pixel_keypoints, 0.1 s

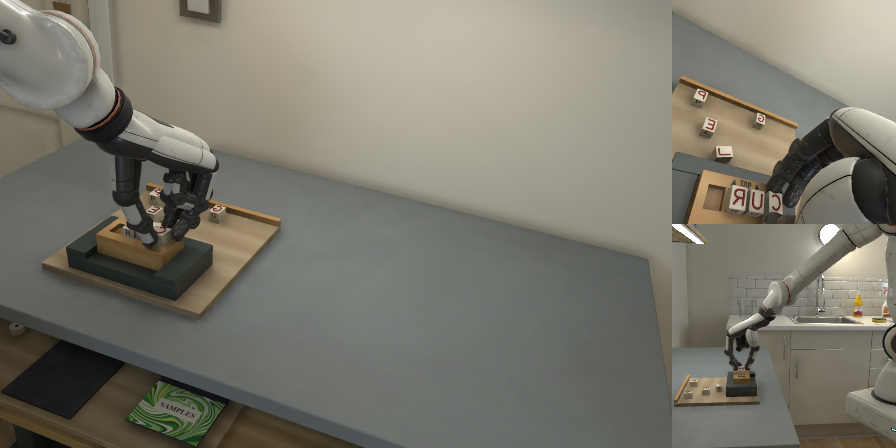R -233 6 850, -9 86 51, 65 -34 68, 16, tips 21 47 176, 34 85 179, 9 82 176, -14 61 79, -31 60 72. Camera 539, 10 -86 -50

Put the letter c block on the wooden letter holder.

R322383500321509506333501494t502507498i499492497m500501500r500500500l501500501
